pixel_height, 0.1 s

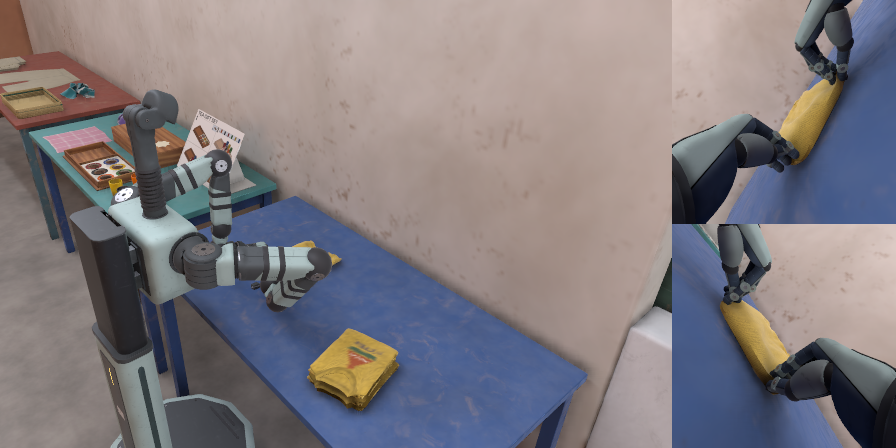R -121 1129 1538, 28 83 48, 28 -55 79, 0, tips 13 29 106, 18 42 105, 3 43 106, -11 38 102. L -219 1129 1633, 47 84 27, -80 54 -26, 0, tips 11 -51 100, 18 -36 103, 3 -39 104, -11 -38 102. Base. Camera 1151, 1 51 86, 100 -2 0

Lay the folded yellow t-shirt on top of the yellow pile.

R295276027500500500499t506544471i495473484m501485491r500500500 L268260029t508471478i496520487m502511493r500500500
